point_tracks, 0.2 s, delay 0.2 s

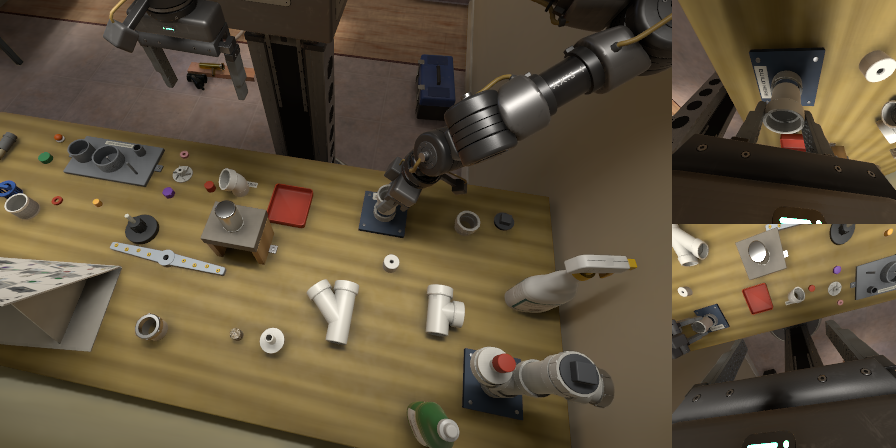R -204 -219 544, 1 45 89, -97 -21 11, 110. L 112 -58 746, -30 29 91, -45 80 -40, 49. Base. Camera 723, -1 -45 -89
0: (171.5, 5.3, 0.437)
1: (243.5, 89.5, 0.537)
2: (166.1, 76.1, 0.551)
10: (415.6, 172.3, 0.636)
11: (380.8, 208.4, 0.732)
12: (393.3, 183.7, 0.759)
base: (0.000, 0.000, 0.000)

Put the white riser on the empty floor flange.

0: (171.5, 5.4, 0.437)
1: (243.5, 89.6, 0.537)
2: (166.1, 76.2, 0.552)
10: (413.3, 176.4, 0.651)
11: (380.6, 209.5, 0.748)
12: (391.0, 189.0, 0.771)
